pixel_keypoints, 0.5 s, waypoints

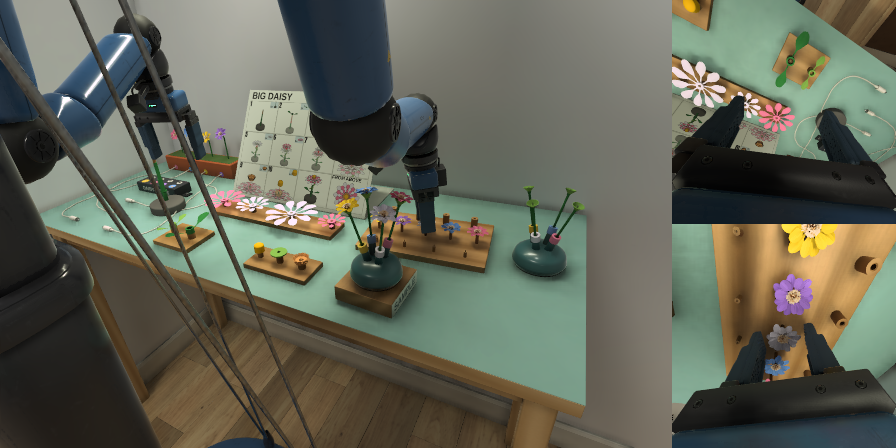R 189 -9 825, 19 86 47, 4 -49 87, 49. L -335 -152 830, 9 82 57, -98 -4 21, 94. Base. Camera 455, -7 -87 -48

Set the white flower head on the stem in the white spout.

R583418504590508507586486500 L322307500 B500500500
